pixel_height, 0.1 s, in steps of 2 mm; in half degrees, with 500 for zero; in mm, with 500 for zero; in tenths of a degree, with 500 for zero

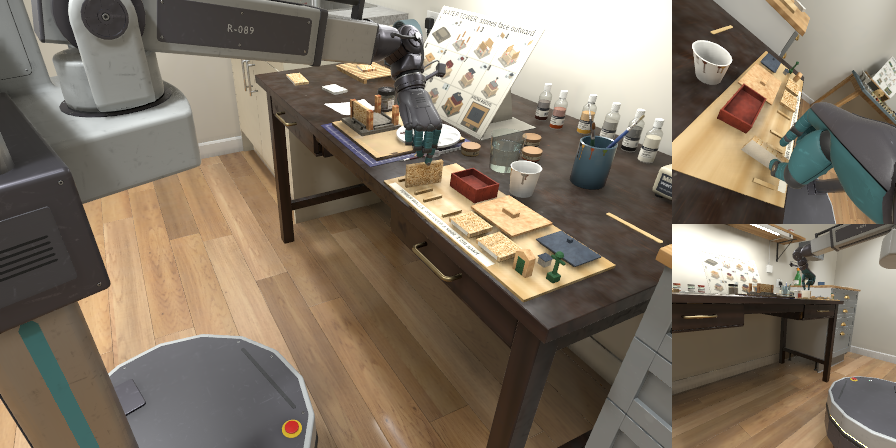R 179 432 933, 0 100 0, 28 0 -96, 8, tips 15 28 122, 15 67 123, 6 36 87, -8 31 79, -18 32 71. Base. Camera 1267, -1 54 84, 100 2 0

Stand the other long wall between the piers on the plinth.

R423160411501501499500t500500500i500500500m500500500r499500499l501501500 B500500500
